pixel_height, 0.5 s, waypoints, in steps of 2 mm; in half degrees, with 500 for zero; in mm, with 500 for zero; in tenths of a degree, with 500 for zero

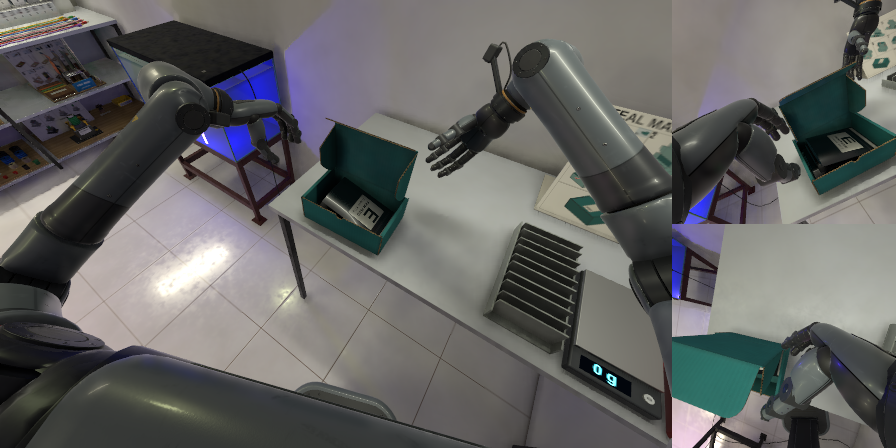R 216 359 469, -83 50 -25, 34 80 49, 91, tips 16 -7 123, 29 101 125, 6 101 125, -17 101 121. L -113 345 475, 35 94 2, -56 23 -80, 49, tips 17 -14 123, 27 -80 125, 6 -80 124, -16 -80 121. Base. Camera 1378, 0 79 61, 100 0 0

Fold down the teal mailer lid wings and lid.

R415146510498497501500t500501501i501500500r500499500 L283146517500500500501t500500500i500500500m500500500r500500500 B500500500
